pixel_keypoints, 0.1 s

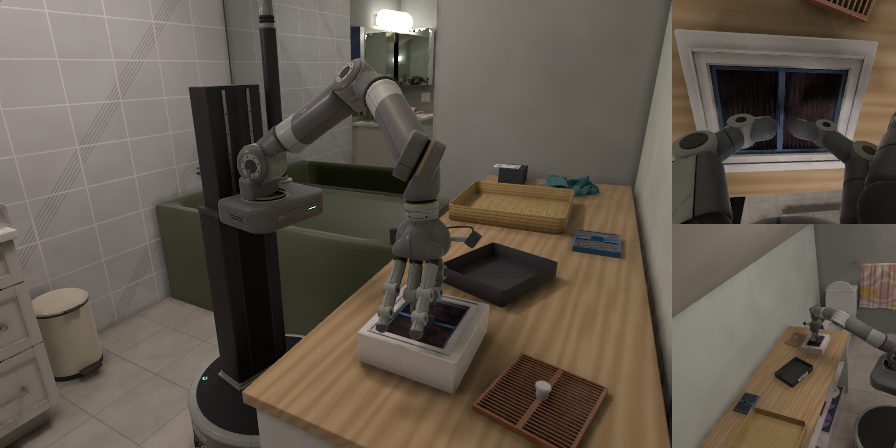R 172 158 815, 9 98 20, -54 21 -81, 13, tips 0 -19 158, 30 124 158, 0 17 160, -30 125 157. Base. Camera 509, -3 -95 -33

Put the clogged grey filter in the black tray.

R586543506591629503586638509t500500500i500501500m500500500r500500500
